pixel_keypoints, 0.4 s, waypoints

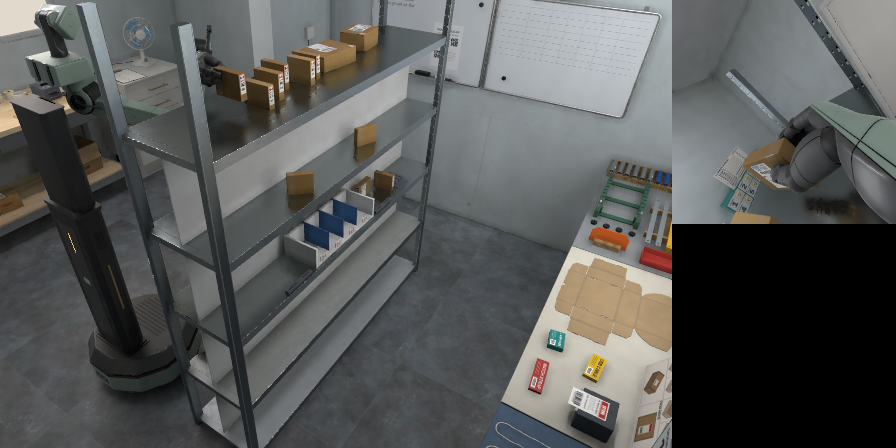R -389 -507 1654, 81 47 -34, -56 48 -68, 26, tips 19 33 148, 30 78 150, 8 78 150, -14 51 68. Base. Camera 1440, 1 -81 -58

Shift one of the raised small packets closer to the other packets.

R361274511389290509383293515t502517496i499493498m500492497r500499501 B500500500
